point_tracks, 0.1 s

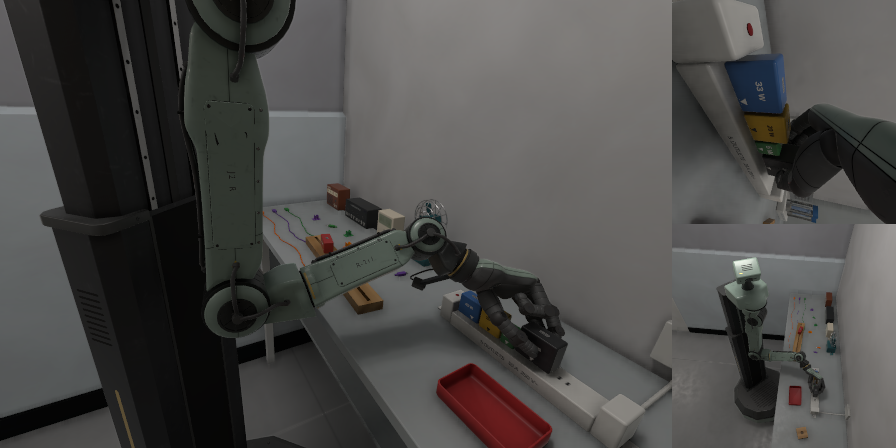R 347 207 550, 34 84 -42, 92 -20 35, 30, tips 11 33 147, 30 81 150, 8 83 150, -13 52 67. Base. Camera 1287, 3 -93 -36
0: (496.0, 278.8, 0.600)
1: (524.0, 346.7, 0.541)
2: (544.0, 337.3, 0.559)
3: (0.011, 0.033, 0.147)
4: (0.030, 0.081, 0.150)
5: (0.008, 0.083, 0.150)
6: (-0.013, 0.052, 0.067)
base: (0.000, 0.000, 0.000)

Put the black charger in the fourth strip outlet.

0: (496.3, 278.9, 0.600)
1: (522.4, 347.8, 0.539)
2: (546.0, 336.6, 0.560)
3: (0.014, 0.027, 0.148)
4: (0.030, 0.086, 0.150)
5: (0.008, 0.088, 0.150)
6: (-0.013, 0.051, 0.070)
